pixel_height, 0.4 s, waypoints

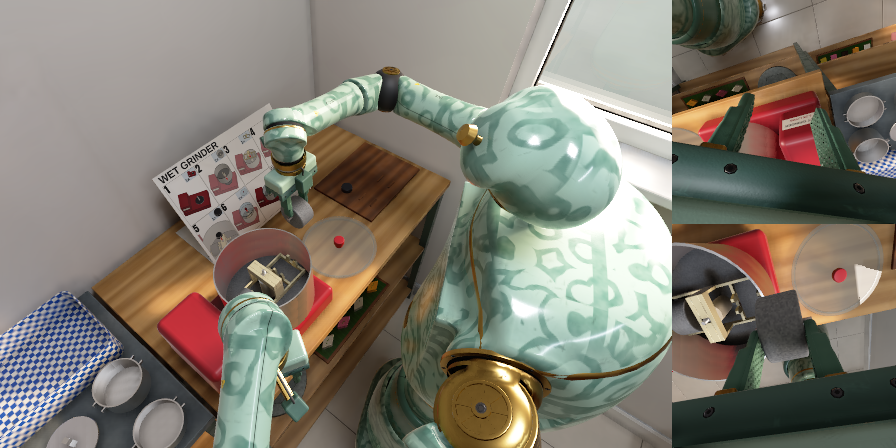R -94 662 580, 1 100 1, 62 -1 79, 40. L -102 657 190, -1 100 -1, -93 -1 -37, 58. Base. Camera 968, 0 78 62, 100 0 0

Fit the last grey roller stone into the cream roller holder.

R278232271503501505490 L275382311500500500500 B500500500
